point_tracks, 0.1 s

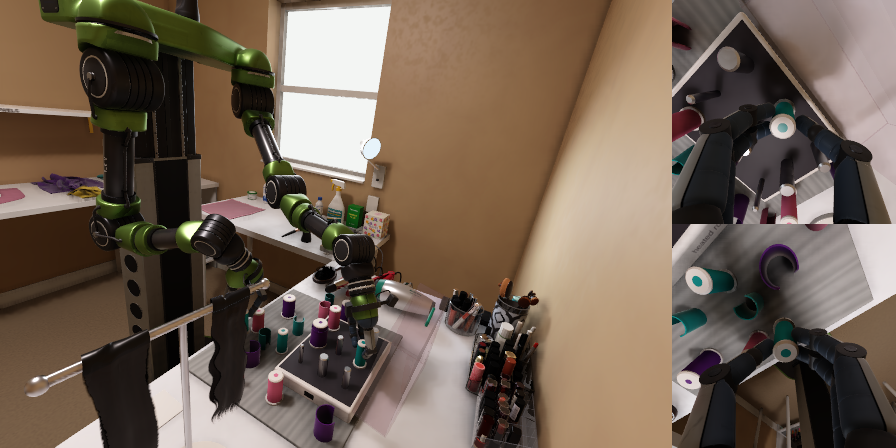R -238 231 780, -12 94 32, -85 7 -52, 17, tips 0 -18 145, 12 16 146, -12 16 147. L 63 291 717, 1 92 40, 27 38 -89, 22, tips 0 21 145, 12 -18 146, -12 -19 147. Base. Camera 593, 12 -94 -32
0: (243.9, 271.0, 0.742)
1: (250.1, 310.8, 0.790)
2: (235.6, 314.0, 0.771)
3: (0.000, -0.018, 0.145)
4: (0.012, 0.016, 0.146)
5: (-0.012, 0.016, 0.147)
10: (362.7, 304.6, 0.669)
11: (364.8, 352.3, 0.698)
12: (358.6, 339.2, 0.736)
13: (0.000, 0.021, 0.145)
14: (0.012, -0.018, 0.146)
15: (-0.012, -0.019, 0.147)
base: (0.000, 0.000, 0.000)

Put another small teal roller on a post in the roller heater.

0: (257.8, 257.7, 0.709)
1: (260.0, 300.6, 0.753)
2: (251.1, 302.3, 0.742)
3: (0.000, -0.012, 0.143)
4: (0.012, 0.012, 0.145)
5: (-0.012, 0.010, 0.145)
10: (363.8, 294.9, 0.665)
11: (366.0, 343.9, 0.692)
12: (359.5, 330.2, 0.732)
14: (0.012, -0.021, 0.146)
15: (-0.012, -0.020, 0.146)
